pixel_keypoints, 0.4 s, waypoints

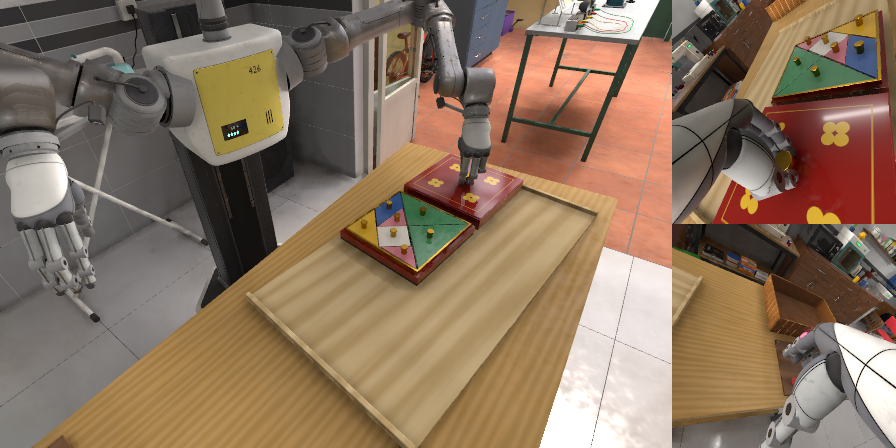R -367 42 561, 5 77 63, 36 58 -73, 104, tips 9 -10 133, 25 112 135, 6 113 135, -11 113 131. L 340 -125 1002, 5 78 63, 9 -63 77, 14, tips 16 -34 134, 26 -65 136, 7 -65 135, -11 -44 70. Camera 609, -5 -78 -63

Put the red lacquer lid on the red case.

R210440500i500500500m500500500 L635357490627418485628424496t501490497i499507498m500506498r500500496
